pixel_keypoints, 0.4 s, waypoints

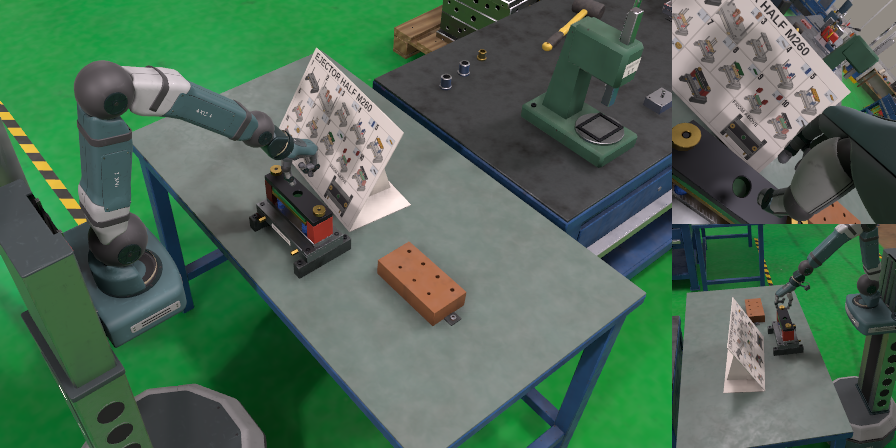R -80 -110 1757, 1 69 72, 81 -43 40, 21, tips 15 22 124, 15 72 125, 6 43 74. Base. Camera 1411, -1 -69 -72

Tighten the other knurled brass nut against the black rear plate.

R440349531436415528450400531t500500500i500499500m500500500 B500500500
